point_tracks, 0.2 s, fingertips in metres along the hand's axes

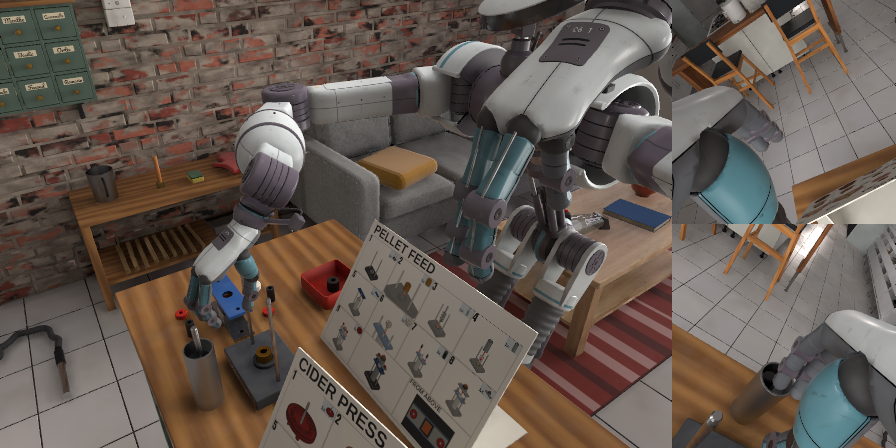R -198 158 917, 3 87 50, -85 29 -45, 46, tips 21 24 153, 34 91 155, 9 91 155. L 156 -4 425, 3 86 51, 76 -35 55, 119, tips 21 14 152, 30 -130 154, 6 -130 154. Base. Camera 793, -3 -86 -51
0: (219.2, 254.2, 0.857)
1: (245.4, 301.4, 0.932)
2: (211.8, 314.6, 0.902)
3 thumb: (0.021, 0.024, 0.153)
4 index: (0.034, 0.091, 0.155)
5 middle: (0.009, 0.091, 0.155)
10: (541.4, 78.3, 0.365)
11: (557.6, 193.3, 0.463)
12: (466.4, 248.8, 0.388)
13 thumb: (0.021, 0.014, 0.152)
14 index: (0.030, -0.130, 0.154)
15 middle: (0.006, -0.130, 0.154)
base: (0.000, 0.000, 0.000)

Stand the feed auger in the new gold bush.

0: (195.7, 248.7, 0.827)
1: (224.7, 298.0, 0.902)
2: (189.0, 311.5, 0.872)
5 middle: (0.009, 0.092, 0.155)
10: (541.5, 78.4, 0.365)
11: (557.6, 193.4, 0.463)
12: (466.3, 248.9, 0.388)
